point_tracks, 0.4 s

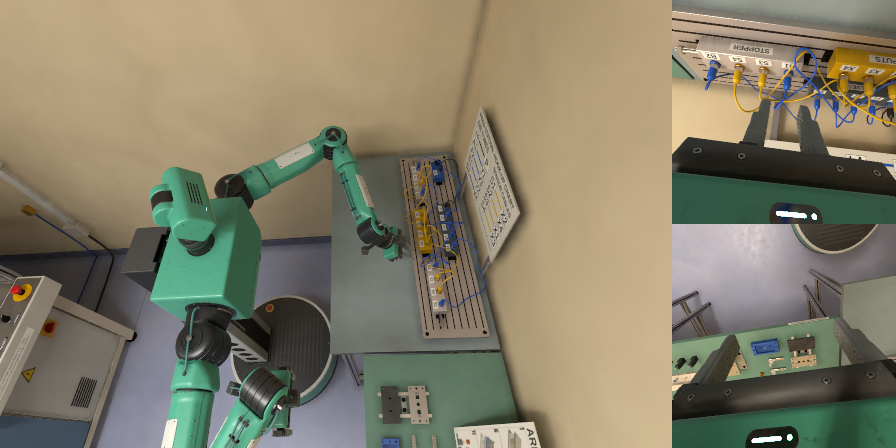R -115 440 843, 12 54 83, 0 -84 55, 110. L 268 107 1241, 74 41 53, 8 -84 53, 32. Base. Camera 1298, -12 -55 -83
0: (275.0, 396.4, 0.743)
1: (286.0, 433.5, 0.807)
2: (289.9, 373.9, 0.878)
10: (387.2, 240.0, 1.177)
11: (408.9, 246.4, 1.255)
12: (409.3, 259.1, 1.227)
base: (0.000, 0.000, 0.000)

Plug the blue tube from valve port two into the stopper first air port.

0: (274.9, 396.4, 0.744)
1: (286.0, 433.5, 0.808)
2: (289.8, 373.9, 0.879)
10: (366.1, 242.3, 1.125)
11: (386.1, 250.0, 1.214)
12: (386.2, 263.2, 1.186)
